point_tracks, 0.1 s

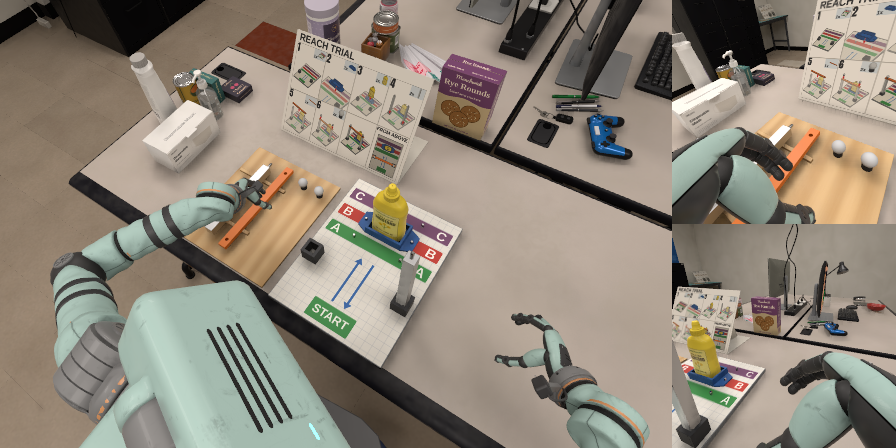R 302 199 730, -54 6 84, 55 -73 41, 68, tips 13 -1 104, 18 79 105, 4 80 106. L -177 -61 1033, 57 32 76, 44 66 -61, 39, tips 13 -14 105, 18 -65 105, 4 -65 106. Base. Camera 975, -6 -52 -85
0: (580.5, 350.9, 0.629)
1: (499.4, 359.7, 0.712)
2: (518.8, 316.7, 0.747)
3: (0.013, -0.001, 0.104)
4: (0.018, 0.079, 0.105)
5: (0.004, 0.080, 0.106)
10: (225.7, 178.8, 0.942)
11: (267.2, 205.8, 1.015)
12: (259.1, 190.9, 1.051)
13: (0.013, -0.014, 0.105)
14: (0.018, -0.065, 0.105)
15: (0.004, -0.065, 0.106)
base: (0.000, 0.000, 0.000)

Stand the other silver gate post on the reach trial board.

0: (580.6, 351.0, 0.629)
1: (499.5, 359.8, 0.711)
2: (518.9, 316.7, 0.747)
3: (0.013, -0.002, 0.104)
10: (220.9, 175.4, 0.954)
11: (259.8, 201.2, 1.037)
12: (249.0, 187.7, 1.069)
15: (0.004, -0.064, 0.106)
